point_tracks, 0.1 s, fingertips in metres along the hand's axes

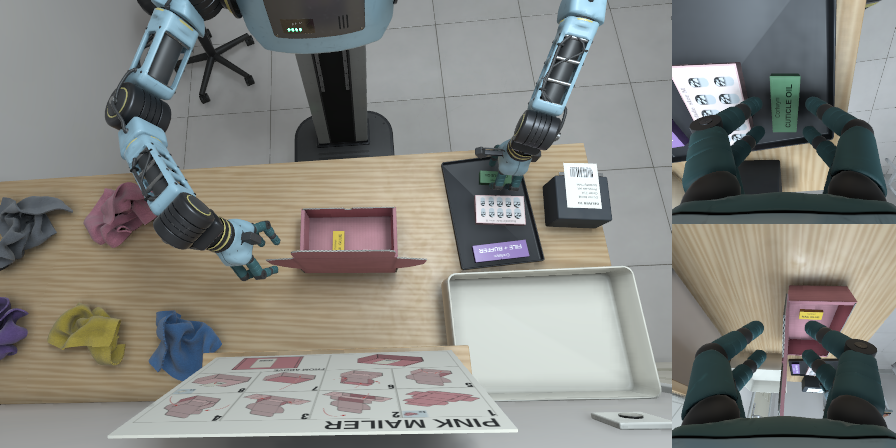R -141 64 792, 42 31 85, 2 -94 33, 42, tips 19 -29 131, 19 29 131, -19 29 131, -19 -29 131. L 415 -126 986, 8 27 96, 11 -96 26, 44, tips 19 30 131, 19 -30 131, -19 -30 131, -19 30 131. Base. Camera 1793, -9 -27 -96
0: (226.2, 238.0, 0.690)
1: (264.0, 269.5, 0.782)
2: (266.5, 240.0, 0.802)
3 thumb: (0.019, -0.029, 0.131)
4 index: (0.019, 0.029, 0.131)
5 middle: (-0.019, 0.029, 0.131)
6 ring: (-0.019, -0.029, 0.131)
10: (516.9, 151.8, 0.871)
11: (499.6, 161.3, 0.995)
12: (499.7, 184.8, 0.978)
13 thumb: (0.019, 0.030, 0.131)
14 index: (0.019, -0.030, 0.131)
15 middle: (-0.019, -0.030, 0.131)
16 ring: (-0.019, 0.030, 0.131)
base: (0.000, 0.000, 0.000)

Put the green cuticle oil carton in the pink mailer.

0: (226.2, 238.0, 0.690)
1: (264.0, 269.6, 0.781)
2: (266.5, 239.8, 0.802)
4 index: (0.019, 0.030, 0.132)
5 middle: (-0.019, 0.030, 0.131)
10: (514.7, 153.3, 0.883)
11: (497.9, 162.5, 1.006)
12: (498.0, 185.9, 0.990)
14 index: (0.019, -0.031, 0.131)
15 middle: (-0.019, -0.031, 0.131)
16 ring: (-0.019, 0.031, 0.131)
